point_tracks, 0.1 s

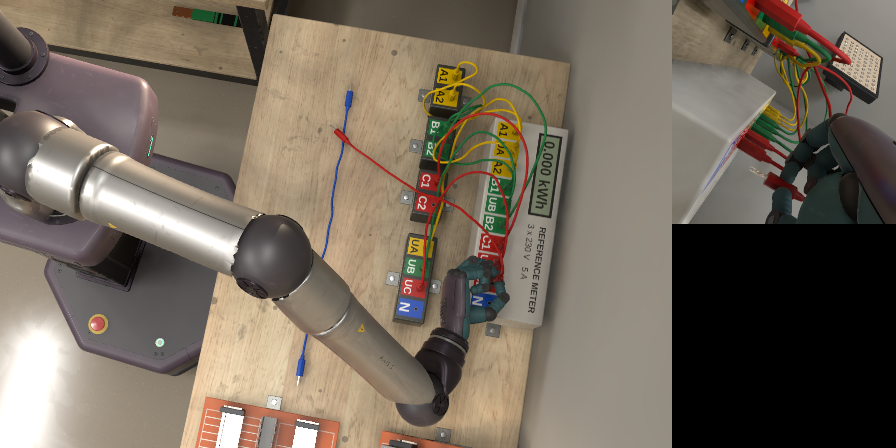R 258 79 1291, 90 -37 24, -43 -87 24, 0, tips 19 37 106, 19 56 108, 7 45 63, -11 43 56, -22 42 51. Base. Camera 1435, -2 -20 -98
0: (435.0, 305.5, 1.262)
1: (506.0, 280.5, 1.289)
2: (499.8, 268.9, 1.293)
3: (0.019, 0.037, 0.106)
4: (0.019, 0.056, 0.108)
5: (0.007, 0.045, 0.063)
6: (-0.011, 0.043, 0.056)
7: (-0.022, 0.042, 0.051)
base: (0.000, 0.000, 0.000)

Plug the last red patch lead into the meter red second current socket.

0: (433.7, 306.4, 1.279)
1: (503.5, 281.9, 1.307)
2: (497.4, 270.4, 1.312)
3: (0.021, 0.061, 0.089)
4: (0.025, 0.030, 0.086)
6: (-0.011, 0.043, 0.055)
